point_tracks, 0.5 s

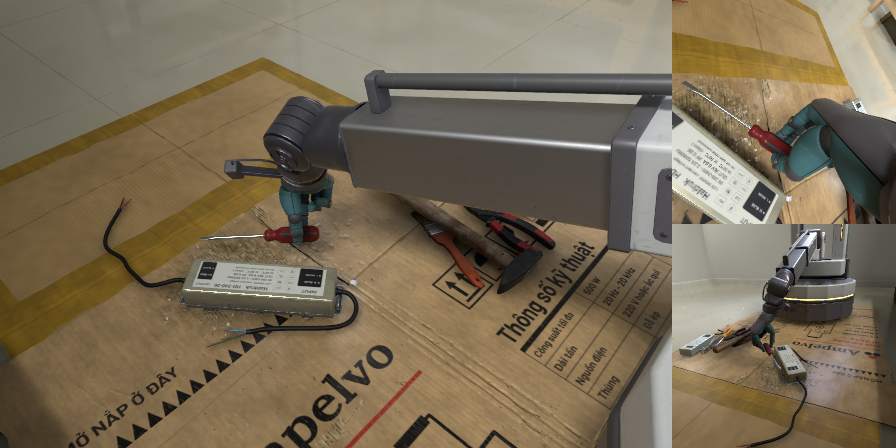R -60 10 833, 0 87 50, -1 -50 87, 18, tips 15 32 122, 24 65 123, 7 65 123, -8 29 64, -17 31 57. Camera 655, 0 -73 -68
0: (293.9, 158.5, 0.773)
1: (296.3, 235.8, 0.817)
2: (297.6, 223.4, 0.849)
3: (0.015, 0.032, 0.122)
4: (0.024, 0.065, 0.123)
5: (0.007, 0.065, 0.123)
6: (-0.008, 0.029, 0.064)
7: (-0.017, 0.031, 0.057)

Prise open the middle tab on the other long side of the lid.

0: (282.2, 160.4, 0.771)
1: (293.4, 235.6, 0.818)
2: (290.7, 228.6, 0.838)
3: (0.018, 0.053, 0.114)
4: (0.022, 0.053, 0.120)
5: (0.006, 0.055, 0.119)
6: (-0.009, 0.029, 0.063)
7: (-0.016, 0.031, 0.058)
